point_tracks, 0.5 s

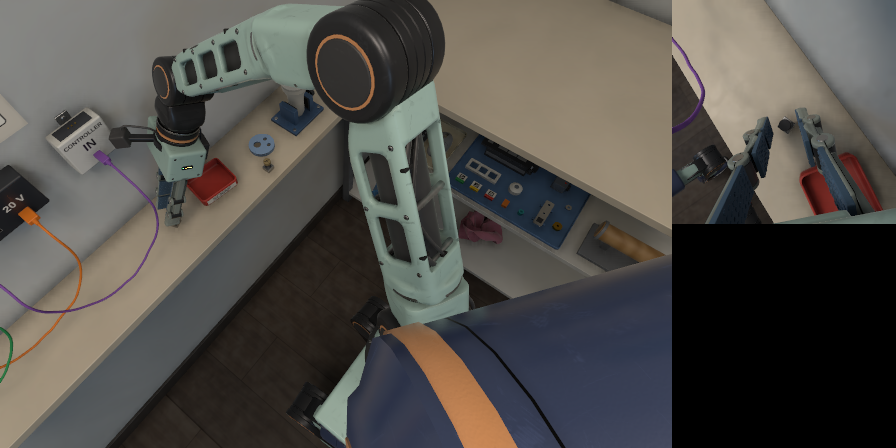R -314 -30 808, -35 62 70, -53 -75 40, 31. Base. Camera 756, 0 -46 -89
0: (173.0, 160.4, 0.724)
1: (172.5, 216.9, 0.798)
2: (162.1, 196.7, 0.818)
base: (0.000, 0.000, 0.000)

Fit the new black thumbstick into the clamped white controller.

0: (172.8, 166.9, 0.734)
1: (172.3, 222.1, 0.808)
2: (162.1, 202.0, 0.828)
